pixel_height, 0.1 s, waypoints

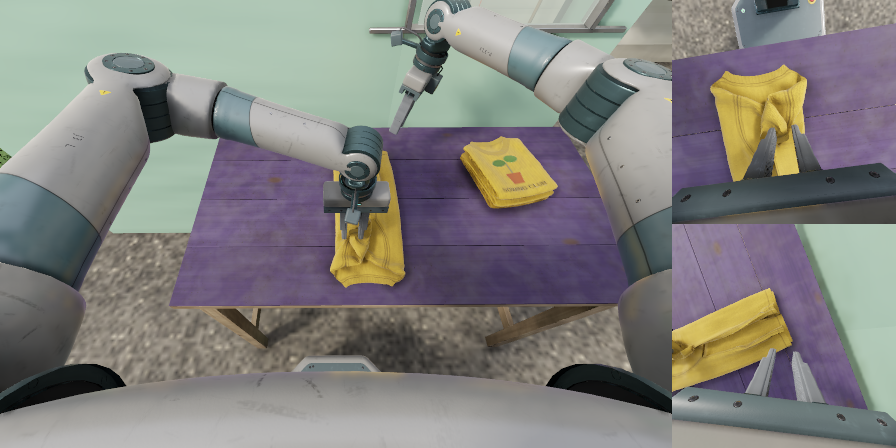R 168 522 642, -21 98 0, 48 10 87, 30. L 39 599 346, 0 100 0, -100 0 0, 28. Base. Head 0 58. Camera 648, 0 85 53, 100 0 0

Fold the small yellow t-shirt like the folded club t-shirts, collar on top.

R396124126500501501500 L351234041500500500500 B500499500 E502499
